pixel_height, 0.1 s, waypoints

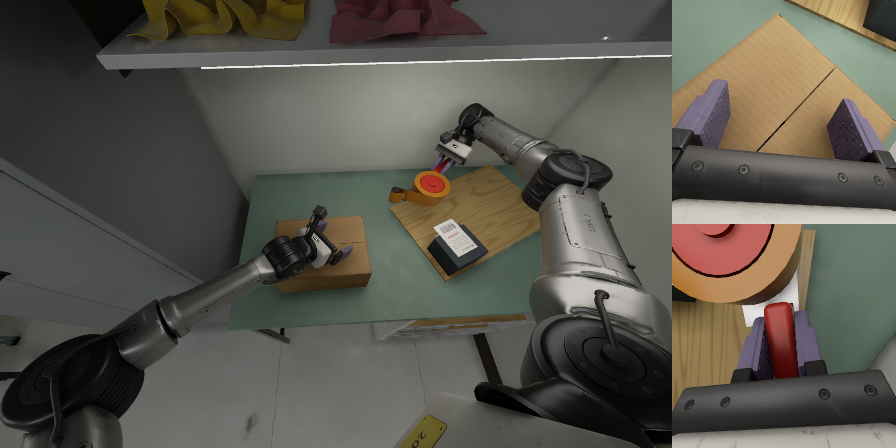R 347 549 553, -43 82 -38, -67 0 75, 22. L -6 550 292, 63 55 55, 66 0 -75, 94. Base. Camera 697, 0 85 53, 100 0 0

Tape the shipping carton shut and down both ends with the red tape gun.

R438169150500500500478 L335240140499499501500 B501502503
